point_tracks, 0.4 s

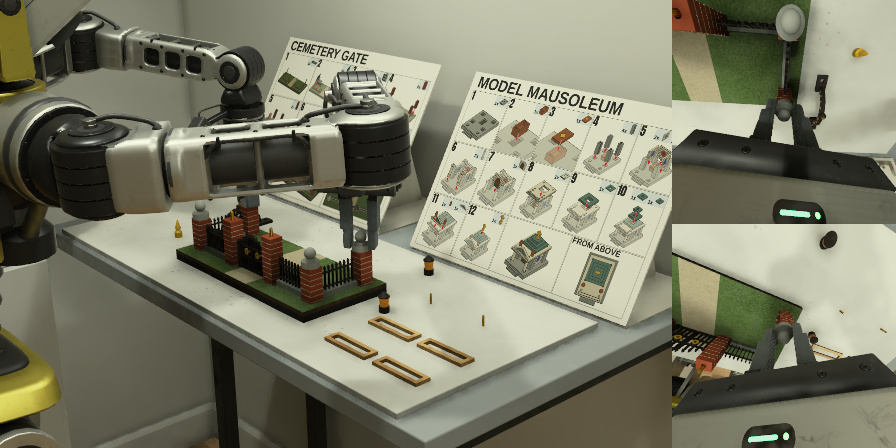R 35 21 1516, 3 94 33, 96 6 -26, 24. L -141 -43 1725, 3 94 33, -49 -28 83, 24. Base. Camera 618, -3 -94 -33
0: (357.4, 156.3, 1.476)
1: (344.4, 237.2, 1.522)
2: (374.9, 239.2, 1.511)
10: (242.5, 123.2, 1.685)
11: (241.4, 192.5, 1.743)
12: (252.9, 199.5, 1.707)
base: (0.000, 0.000, 0.000)

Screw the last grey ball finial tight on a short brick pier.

0: (357.2, 157.7, 1.477)
1: (357.1, 237.3, 1.526)
2: (362.1, 241.9, 1.508)
10: (242.5, 123.8, 1.685)
11: (248.5, 194.7, 1.735)
12: (245.8, 198.6, 1.716)
